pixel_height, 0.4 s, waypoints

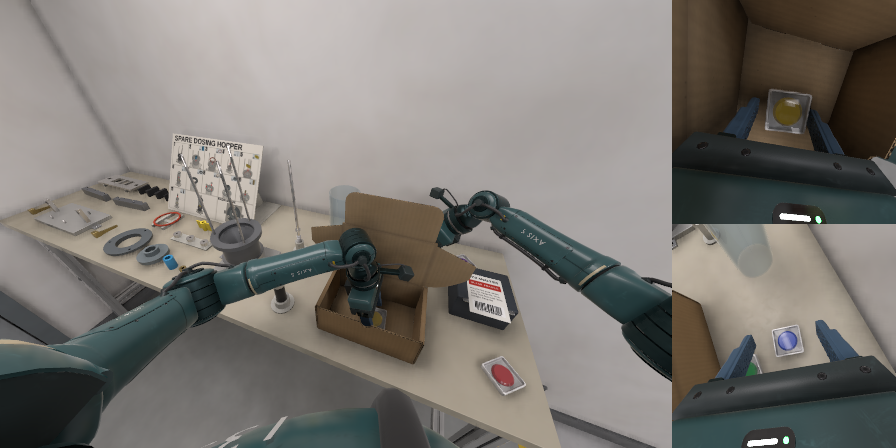R 223 427 482, -52 78 35, 56 0 83, 84. L 90 495 295, 24 97 -9, -35 0 -94, 67. Base. Head 13 37. Camera 512, 0 60 80, 100 0 0

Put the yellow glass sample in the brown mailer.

R411245066500500501494 L373310041500500500501 B500500500 E499500
